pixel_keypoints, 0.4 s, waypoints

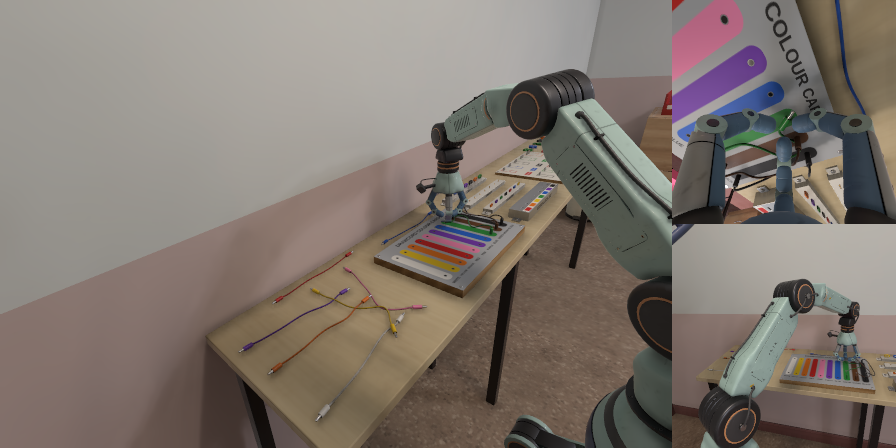R 341 -19 1043, 12 90 42, 21 -43 88, 21, tips 0 -18 133, 16 9 133, -16 9 132. Base. Camera 495, -9 -90 -42

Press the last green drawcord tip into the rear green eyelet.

R611433500610493500609485500t500499500i500500500m499501500 B500500500
